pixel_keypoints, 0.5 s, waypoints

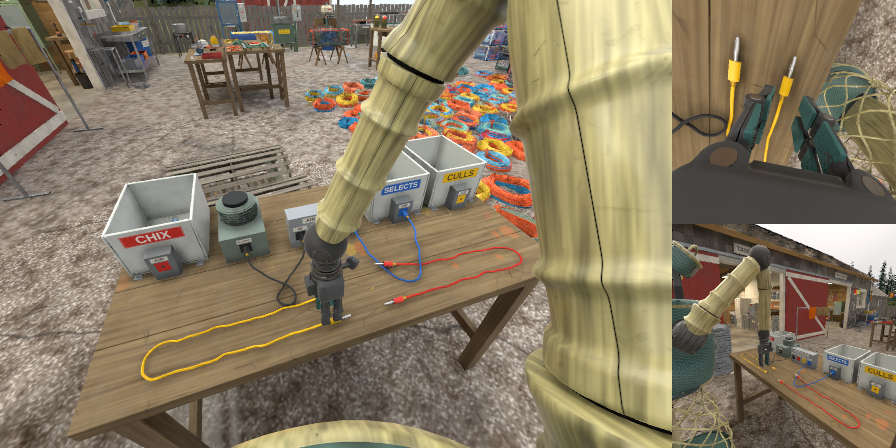R -19 212 680, 1 77 64, 33 60 -73, 34. Base. Head -11 40. Camera 1490, 0 -77 -64

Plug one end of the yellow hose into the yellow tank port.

R490599554488628547495654549 B500500500
